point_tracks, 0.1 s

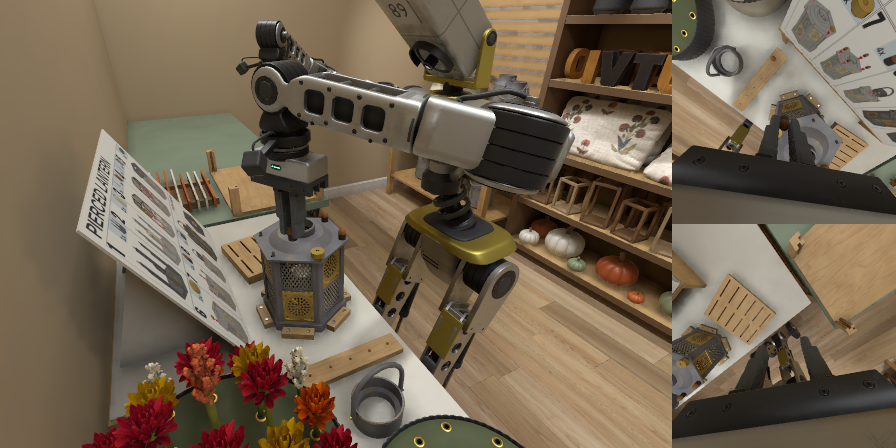R -157 -272 976, 0 88 48, -1 -48 88, 45. L -69 5 572, 1 88 48, -83 -26 49, 14. Base. Camera 546, 0 -88 -48
0: (272.9, 73.4, 0.919)
1: (274.9, 124.5, 0.948)
2: (278.1, 118.8, 1.005)
10: (285.7, 152.2, 0.515)
11: (282.9, 223.6, 0.580)
12: (299.6, 229.3, 0.564)
base: (0.000, 0.000, 0.000)

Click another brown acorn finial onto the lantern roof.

0: (272.8, 73.5, 0.919)
1: (274.9, 124.5, 0.948)
2: (278.0, 118.8, 1.005)
10: (266.8, 138.3, 0.562)
11: (268.8, 206.7, 0.624)
12: (277.6, 209.5, 0.615)
